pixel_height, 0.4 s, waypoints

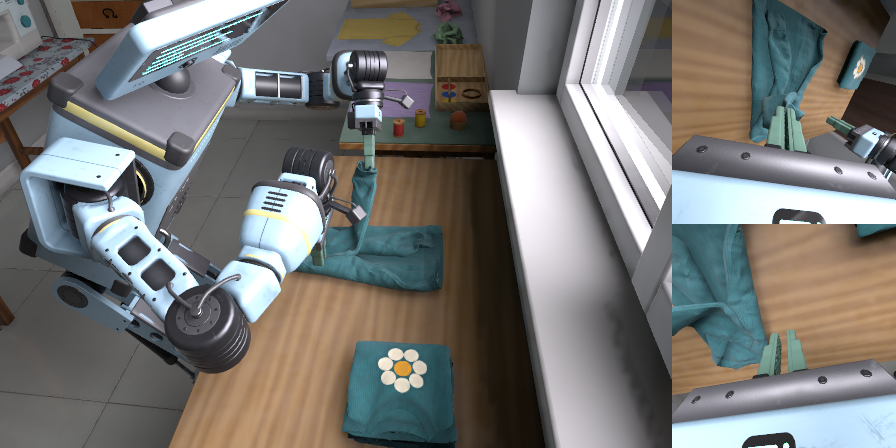R -74 677 740, 0 100 6, -20 6 -98, 10. L 36 621 973, -3 83 -55, -14 -55 -82, 2. Base. Camera 798, -4 63 78, 100 6 0

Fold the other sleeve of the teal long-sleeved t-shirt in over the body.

R301236102495495501496 L369162178500500500498 B500500500
